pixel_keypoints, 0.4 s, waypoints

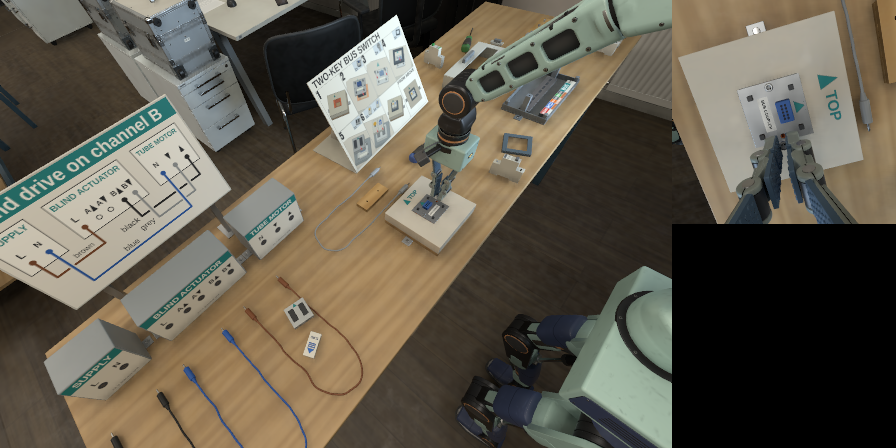R 266 -85 808, 11 55 83, -72 -52 45, 8. Base. Camera 743, -12 -55 -83

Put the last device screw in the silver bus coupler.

R610404511604456512598451508 B500500500
